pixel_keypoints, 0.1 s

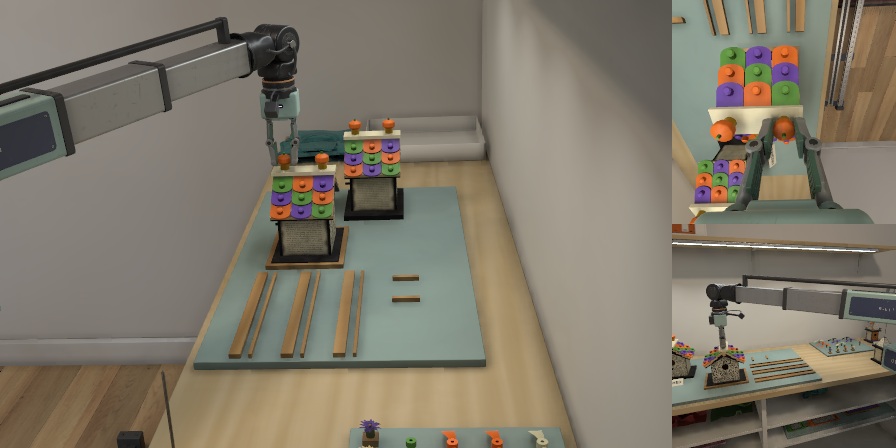R -104 -135 1779, 5 93 36, -100 3 8, 26. Base. Camera 730, -5 -93 -36

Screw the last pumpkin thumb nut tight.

R443311500457400497438397503
